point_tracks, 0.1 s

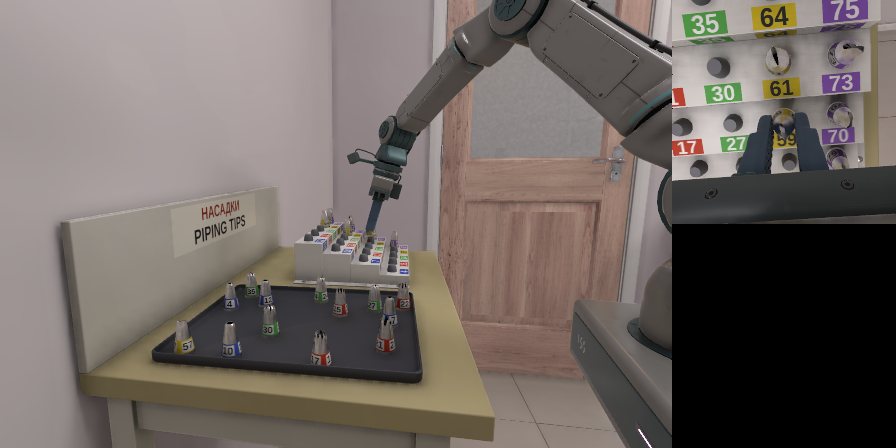R 86 2 906, -25 95 20, 18 -15 97, 18. Camera 233, -1 -99 -16
0: (384.1, 176.0, 0.882)
1: (369.5, 225.1, 0.887)
2: (370.9, 222.6, 0.925)

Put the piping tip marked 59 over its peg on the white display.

0: (384.5, 181.1, 0.883)
1: (370.0, 230.0, 0.890)
2: (371.2, 227.6, 0.924)
